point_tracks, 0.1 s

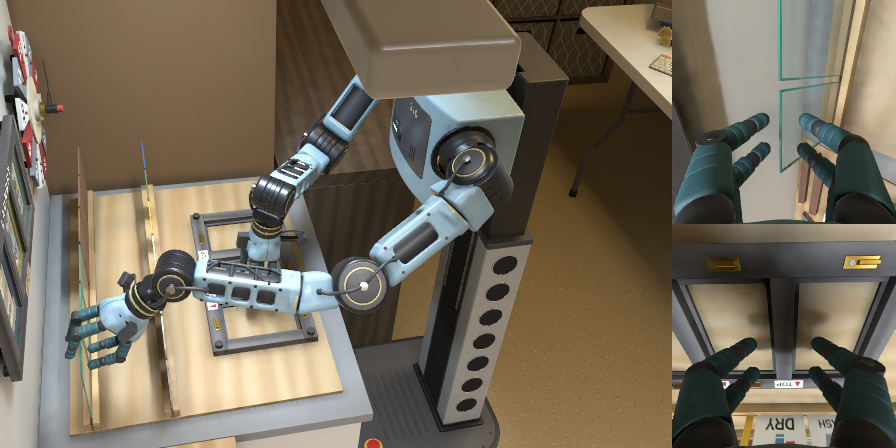R -168 114 1643, -23 76 61, 24 65 -72, 56, tips 19 -36 131, 19 36 131, -19 36 131, -19 -36 131. L -431 214 1357, -76 59 28, 61 49 63, 30, tips 19 23 131, 19 -23 131, -19 -23 131, -19 23 131. Base. Camera 1233, 6 -76 -65
0: (263.8, 234.3, 1.570)
1: (250.9, 265.4, 1.670)
2: (256.8, 290.9, 1.616)
3: (0.019, -0.036, 0.131)
4: (0.019, 0.036, 0.131)
5: (-0.019, 0.036, 0.131)
6: (-0.019, -0.036, 0.131)
10: (130.9, 309.2, 1.324)
11: (94.2, 354.0, 1.373)
12: (70.7, 342.8, 1.341)
13: (0.019, 0.023, 0.131)
14: (0.019, -0.023, 0.131)
15: (-0.019, -0.023, 0.131)
16: (-0.019, 0.023, 0.131)
base: (0.000, 0.000, 0.000)

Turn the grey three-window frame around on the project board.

0: (262.2, 236.4, 1.572)
1: (251.0, 267.4, 1.674)
2: (257.0, 292.9, 1.619)
4: (0.019, 0.036, 0.132)
5: (-0.019, 0.036, 0.132)
10: (130.9, 313.5, 1.330)
11: (94.1, 358.0, 1.378)
12: (70.7, 346.8, 1.347)
